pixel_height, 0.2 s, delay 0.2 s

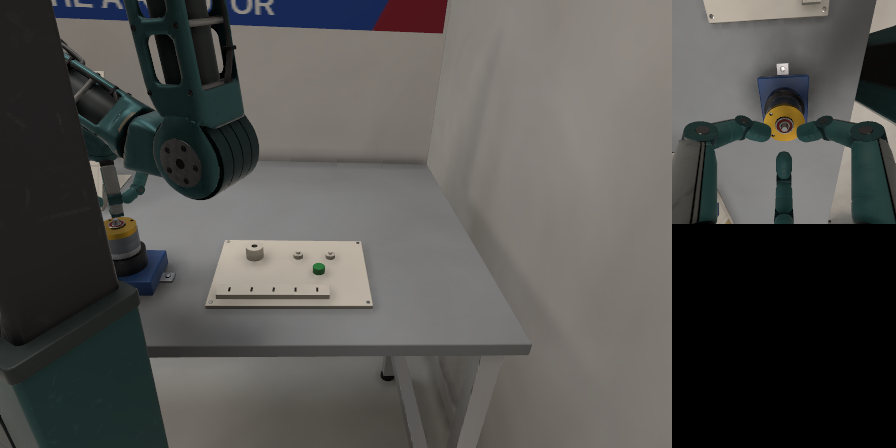R -336 348 640, -1 100 0, -50 -1 -87, 32, tips 0 -24 137, 21 12 136, -21 12 136. Base. Camera 485, 2 49 87, 100 -4 0

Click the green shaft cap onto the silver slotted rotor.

R158200141500531499499t500501499i499500500m500500500 B500500500
